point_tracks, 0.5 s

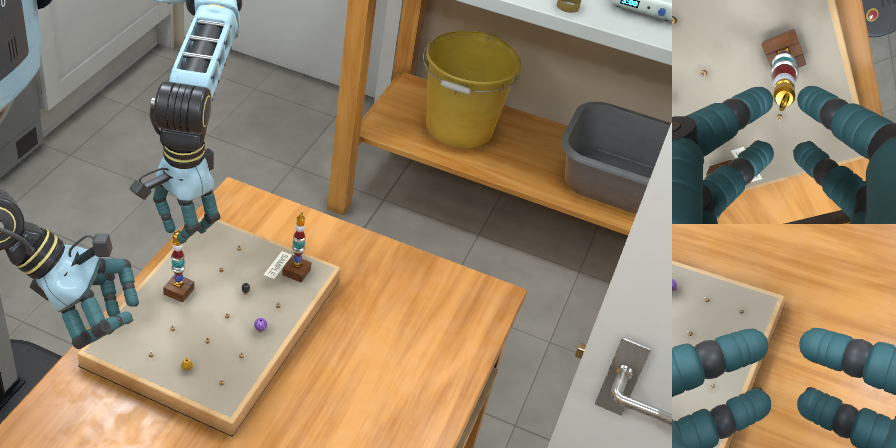R -271 128 1298, 65 61 46, -9 66 -74, 14, tips 19 -15 109, 19 15 109, -19 15 109, -19 -15 109. L -230 2 1524, -8 74 67, -68 -53 50, 13, tips 19 15 132, 19 -14 131, -19 -14 131, -19 14 131. Base. Camera 2086, 8 -74 -67
0: (56.8, 266.7, 1.243)
1: (131.0, 311.2, 1.311)
2: (124.5, 330.3, 1.286)
3: (0.019, -0.015, 0.109)
4: (0.019, 0.015, 0.109)
5: (-0.019, 0.015, 0.109)
6: (-0.019, -0.015, 0.109)
10: (183.6, 163.1, 1.444)
11: (178.8, 218.4, 1.533)
12: (191.8, 229.7, 1.516)
13: (0.019, 0.015, 0.132)
14: (0.019, -0.014, 0.131)
15: (-0.019, -0.014, 0.131)
16: (-0.019, 0.014, 0.131)
base: (0.000, 0.000, 0.000)

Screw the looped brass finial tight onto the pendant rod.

0: (56.7, 266.6, 1.243)
1: (130.9, 311.2, 1.311)
2: (124.4, 330.2, 1.286)
6: (-0.019, -0.014, 0.109)
10: (169.6, 160.3, 1.446)
11: (161.5, 223.2, 1.522)
12: (182.3, 219.0, 1.532)
15: (-0.019, -0.015, 0.131)
